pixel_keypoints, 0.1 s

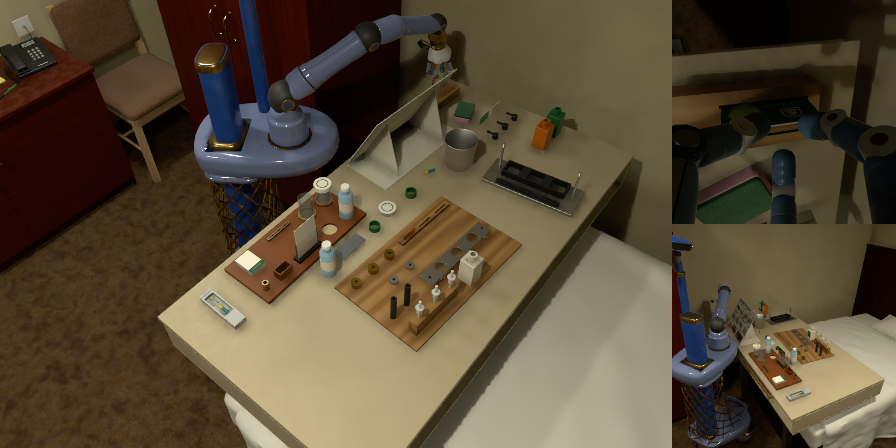R 415 -593 2337, 22 49 84, 93 -37 -2, 23, tips 0 -19 146, 17 10 146, -17 10 146. Base. Camera 2332, -5 -67 -74

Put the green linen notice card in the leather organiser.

R600251509599286509607281509t500500500i499500500m500501500
